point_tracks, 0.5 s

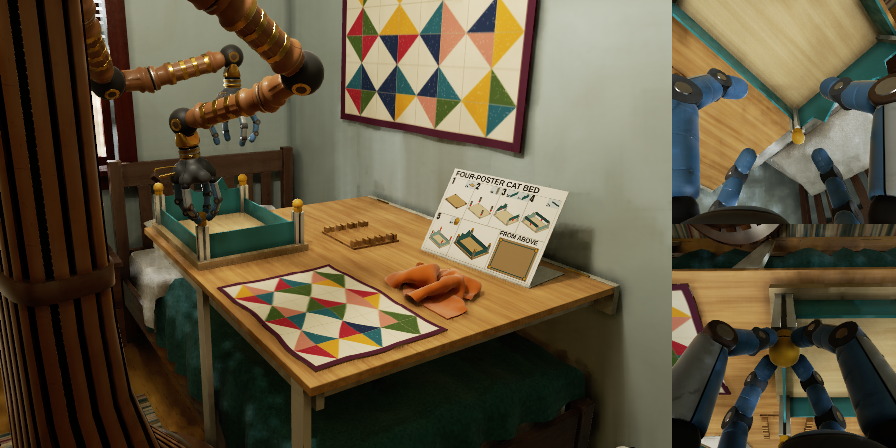R -404 -26 1731, 9 93 35, 22 -36 90, 29, tips 0 -24 178, 24 0 178, 0 25 179, -24 0 178. L -362 -304 2059, -1 96 29, -85 14 -51, 109, tips 0 64 179, 64 0 178, 0 -64 178, -65 0 178. Base. Camera 645, 2 -96 -29
0: (193.1, 176.1, 1.689)
1: (196.7, 217.4, 1.709)
2: (203.7, 211.7, 1.753)
3: (0.000, -0.024, 0.178)
4: (0.024, 0.000, 0.178)
5: (0.000, 0.025, 0.179)
6: (-0.024, 0.000, 0.178)
10: (232.3, 103.7, 2.025)
11: (216.4, 139.2, 2.026)
12: (250.3, 136.7, 2.092)
13: (0.000, 0.064, 0.179)
14: (0.064, 0.000, 0.178)
15: (0.000, -0.064, 0.178)
16: (-0.065, 0.000, 0.178)
base: (0.000, 0.000, 0.000)

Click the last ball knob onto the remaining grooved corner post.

0: (193.3, 179.9, 1.692)
1: (198.0, 220.2, 1.719)
2: (202.9, 216.2, 1.749)
3: (0.001, 0.000, 0.164)
4: (-0.009, 0.001, 0.156)
5: (0.000, -0.011, 0.156)
6: (0.008, -0.001, 0.156)
10: (232.4, 103.7, 2.025)
11: (216.3, 139.2, 2.026)
12: (250.4, 136.7, 2.093)
13: (0.000, 0.065, 0.179)
14: (0.065, 0.000, 0.179)
15: (0.000, -0.065, 0.179)
16: (-0.065, 0.000, 0.179)
